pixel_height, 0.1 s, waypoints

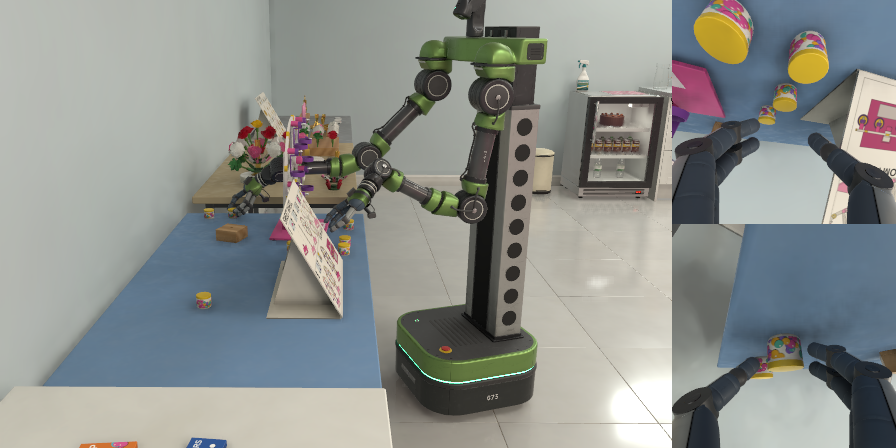R -393 675 2427, -62 67 -41, 55 0 -84, 52, tips 0 -35 145, 12 34 147, -12 34 147. L -12 609 2007, -73 67 -14, 18 0 -98, 52, tips 0 35 146, 12 -34 146, -12 -34 147. Base. Camera 706, 0 29 96, 100 0 0

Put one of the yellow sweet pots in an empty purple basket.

R233208032500501499498t500502500i500498500m500498500 L331223098500500500501t500500500i500500501m500500500 B500500500
